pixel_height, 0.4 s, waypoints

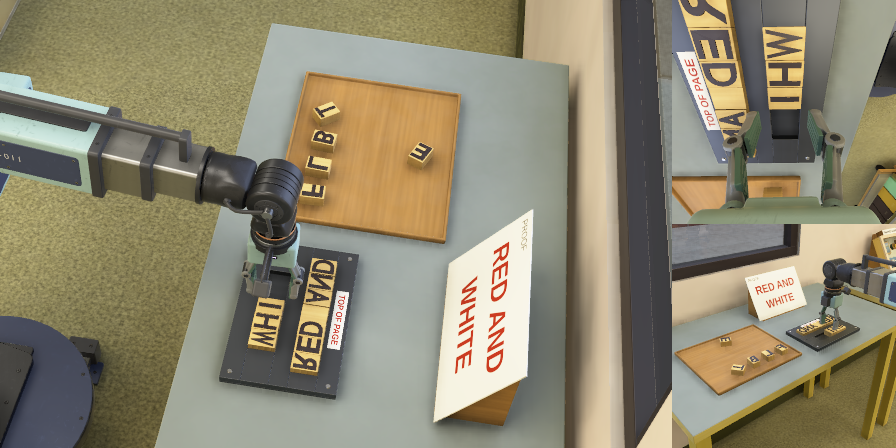R -18 1377 965, 0 100 0, -99 0 12, 54. Camera 1439, 5 78 62, 100 -6 0

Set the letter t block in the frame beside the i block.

R293208073501475500500
